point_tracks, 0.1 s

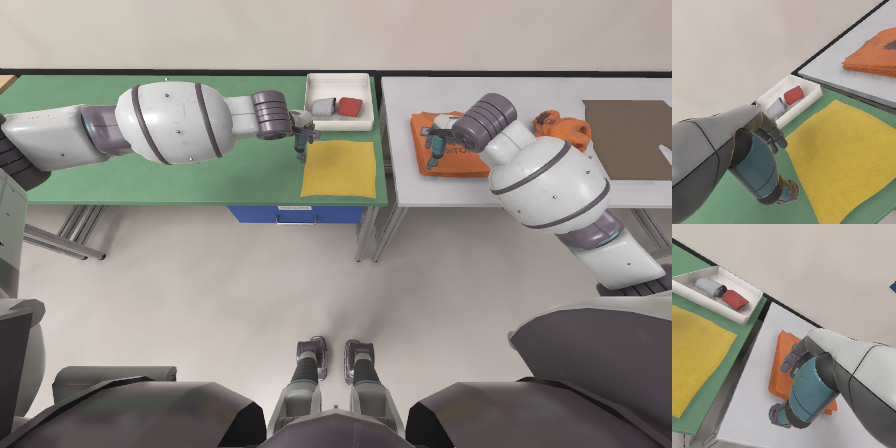R 291 -214 700, 1 40 91, 19 -90 39, 59, tips 21 18 154, 30 98 155, 5 98 155. L -99 -246 742, 1 40 92, -16 91 -39, 60, tips 21 -18 153, 30 -98 155, 6 -98 154. Base. Head 0 63. Camera 1514, 0 -45 -89
0: (447.4, 121.2, 0.590)
1: (429.8, 163.4, 0.684)
2: (430.5, 143.2, 0.715)
3: (0.021, 0.018, 0.154)
4: (0.030, 0.098, 0.155)
5: (0.005, 0.098, 0.155)
10: (298.6, 116.6, 0.632)
11: (301.8, 156.9, 0.727)
12: (307.1, 137.7, 0.758)
13: (0.021, -0.018, 0.153)
14: (0.030, -0.098, 0.155)
15: (0.006, -0.098, 0.154)
base: (0.000, 0.000, 0.000)
head: (0.001, 1.099)

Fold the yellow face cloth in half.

0: (435.2, 119.0, 0.602)
1: (419.8, 160.7, 0.696)
2: (420.4, 140.9, 0.728)
3: (0.022, 0.017, 0.154)
10: (299.8, 116.0, 0.645)
11: (303.1, 155.8, 0.739)
12: (307.4, 137.1, 0.771)
13: (0.022, -0.018, 0.153)
